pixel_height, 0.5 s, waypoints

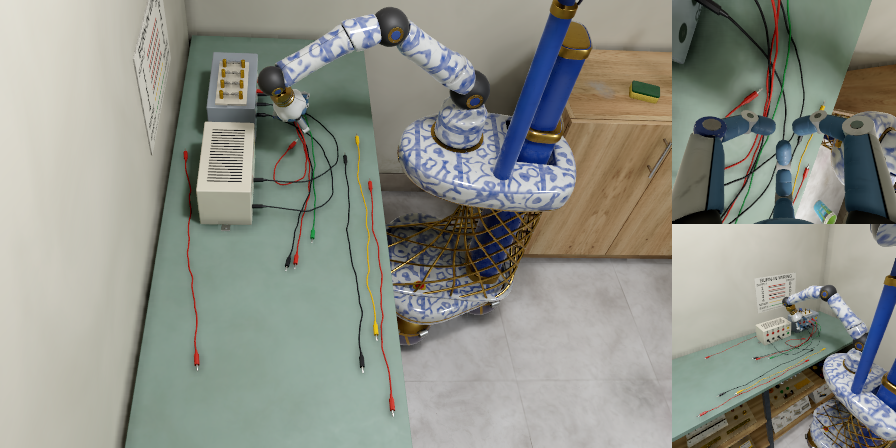R -10 1265 1473, 29 85 44, 96 -28 -10, 22, tips 0 -19 133, 17 9 132, -17 9 132. Base. Camera 1397, 6 76 65, 100 -7 0

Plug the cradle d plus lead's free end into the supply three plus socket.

R285138055501500501500t500500500i500500500m500500500 B500500500
